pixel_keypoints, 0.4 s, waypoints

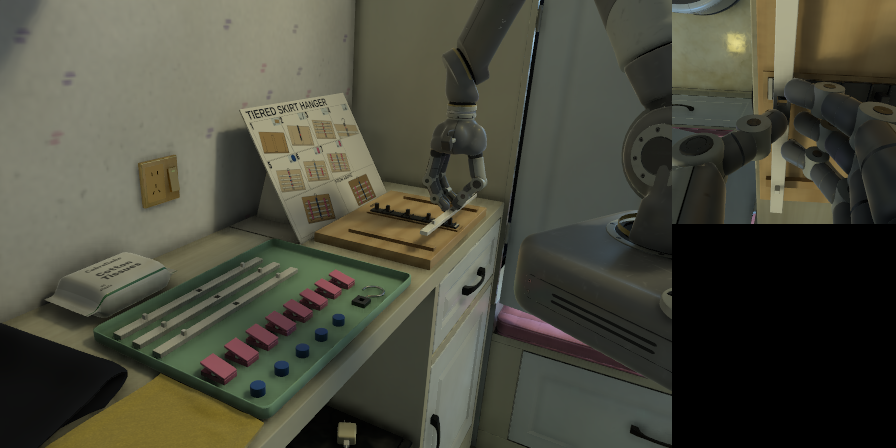R 257 -54 1139, -1 95 33, -86 -17 48, 5, tips 0 -9 174, 30 9 176, 0 19 178, -30 9 176. Base. Camera 418, 2 -94 -34

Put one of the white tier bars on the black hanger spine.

R621383502620465504611464501t500506497i500496498m500500500r500495498 B500500500
